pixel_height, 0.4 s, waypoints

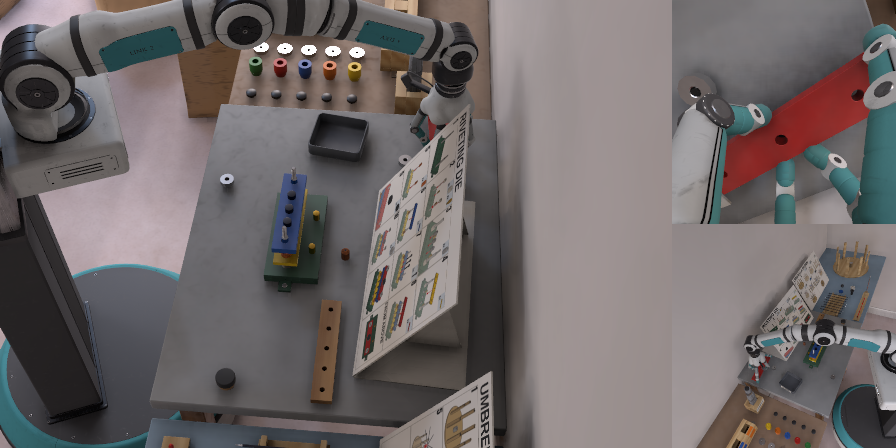R 215 1313 1248, 0 100 0, 100 0 -2, 41, tips 0 -31 147, 95 -31 143, 14 23 146, -15 23 146, -96 -31 142. Base. Camera 1346, 0 79 62, 100 0 0

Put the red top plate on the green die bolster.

R410128064500502500485t500522489i497501501m495482492r506483492l504501502 B500500500
